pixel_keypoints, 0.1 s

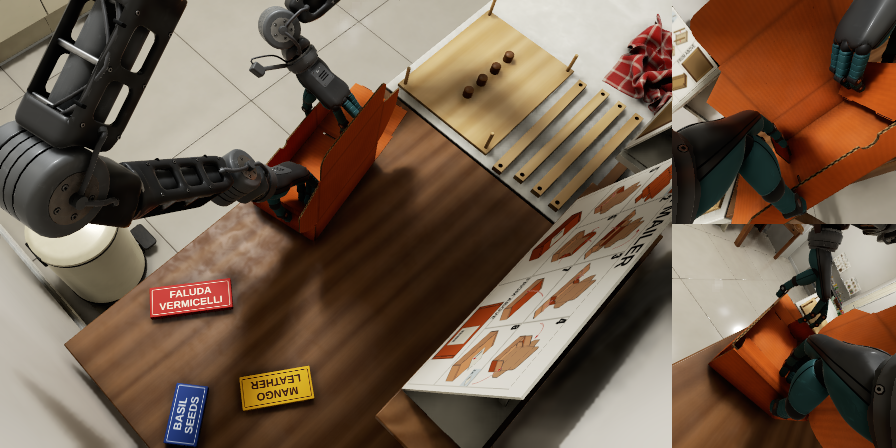R -78 -34 1139, 22 61 76, 55 -72 42, 36, tips 15 21 125, 20 73 125, 4 70 126, -13 66 121. L -13 -209 1227, 8 50 86, -82 -45 34, 93, tips 15 5 123, 20 -84 127, 4 -122 119, -12 -94 121. Base. Camera 1079, 5 -43 -90

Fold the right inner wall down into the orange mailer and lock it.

R440408500451485501466459499t500502500i500500500m500500500r500500500 L490292507474336504511366513t500496501i500506499m500530506r500502500 B500500500
